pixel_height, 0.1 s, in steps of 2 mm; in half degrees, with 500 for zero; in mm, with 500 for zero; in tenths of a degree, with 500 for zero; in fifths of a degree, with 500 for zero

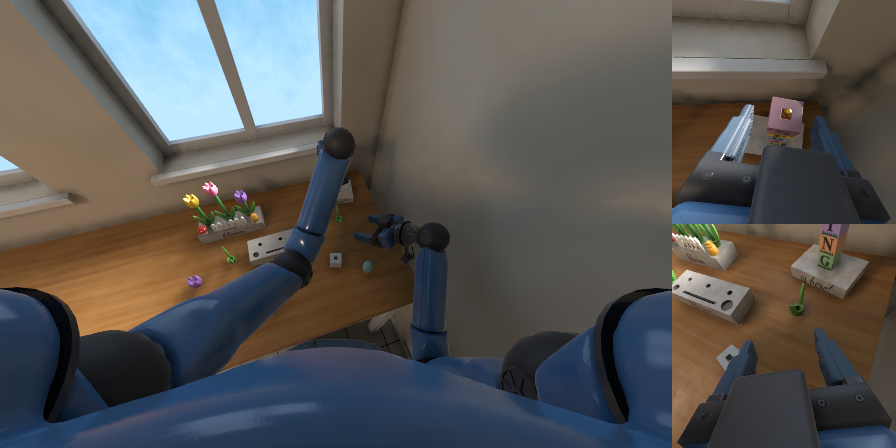R 92 600 388, -64 58 51, 62 0 79, 72. L -9 482 610, -7 67 74, 100 0 10, 72. Base. Head 0 56. Camera 1492, 0 83 56, 100 0 0

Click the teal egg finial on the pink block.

R369238443499501498500 L328153513501500500500 B500500500
